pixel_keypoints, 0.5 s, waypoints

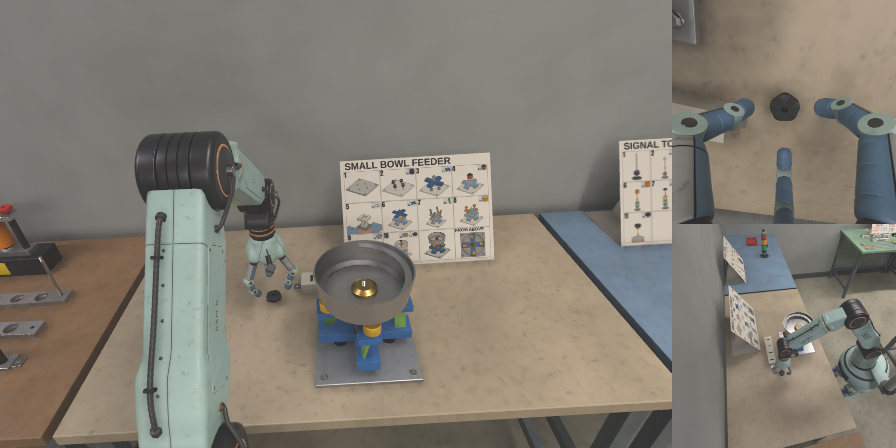R -162 148 997, 5 83 55, -97 -8 21, 68, tips 0 -42 146, 36 21 146, -36 21 146. Base. Camera 718, -5 -84 -54

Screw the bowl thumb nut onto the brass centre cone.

R430549523450606524424601519t500510499i490494499m510493499 B500500500
